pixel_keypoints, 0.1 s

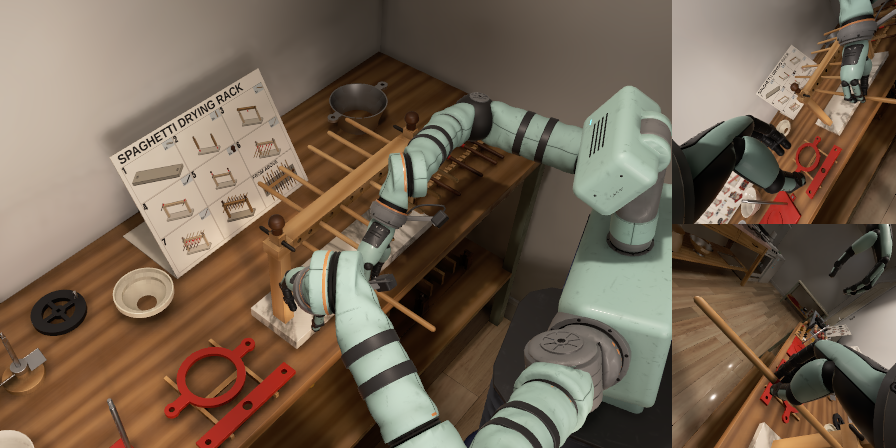R 58 103 1297, -6 75 66, -63 48 -61, 5, tips 12 33 104, 17 51 107, 3 50 107. L -42 129 1078, 0 69 72, 56 60 -58, 35, tips 12 -16 105, 18 -63 105, 4 -63 105. Base. Camera 1250, 1 -70 -72

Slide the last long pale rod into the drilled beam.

R537508502534579501527589503t500509497i500496499m501495498 L468550500479648501461614499t500501500i500499500m499500501 B500500500
